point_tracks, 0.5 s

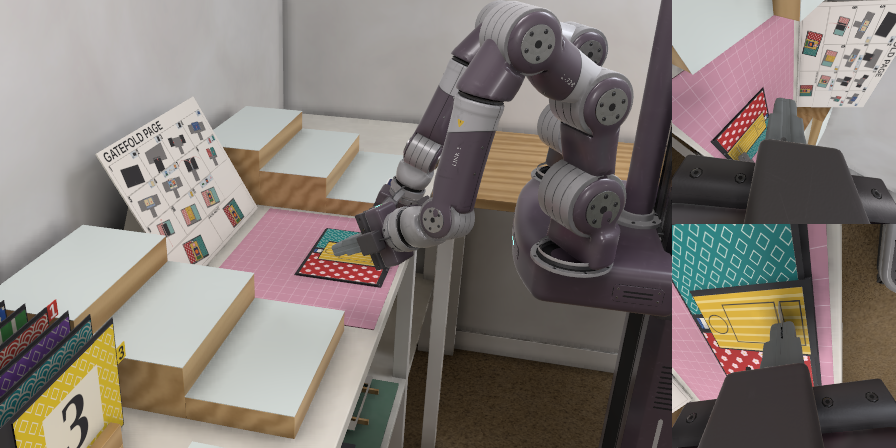R 94 45 1547, -33 82 47, 90 42 -9, 0. L 11 40 1261, -68 22 70, -37 -93 -7, 0. Base. Camera 713, 2 -91 -41
0: (402.5, 196.5, 1.490)
1: (376.1, 242.8, 1.547)
2: (385.0, 246.9, 1.546)
10: (394.4, 231.5, 1.178)
11: (339.6, 241.2, 1.261)
12: (344.0, 252.2, 1.262)
base: (0.000, 0.000, 0.000)

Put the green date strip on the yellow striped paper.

0: (402.6, 196.9, 1.490)
1: (373.5, 241.9, 1.548)
2: (387.9, 248.6, 1.545)
10: (394.5, 231.5, 1.178)
11: (339.7, 241.1, 1.261)
12: (344.1, 252.1, 1.262)
